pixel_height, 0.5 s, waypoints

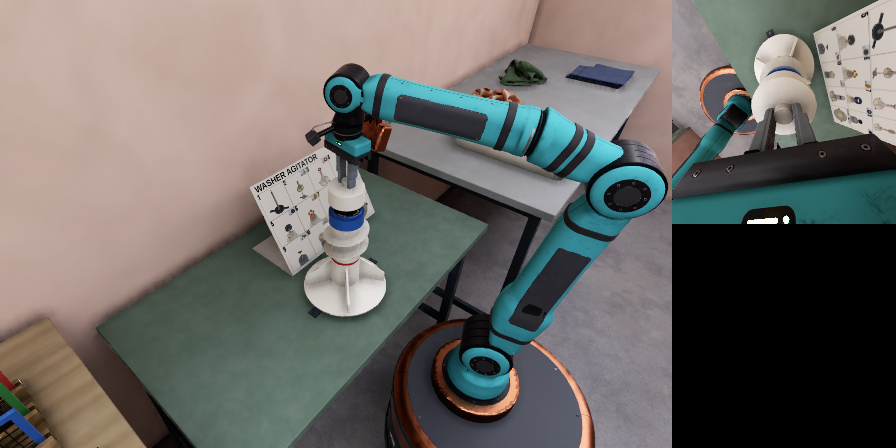R 25 542 826, 0 100 0, -64 0 77, 24. Base. Camera 921, 0 64 77, 100 0 0

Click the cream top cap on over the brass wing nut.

R346190347500500500476 B500500500
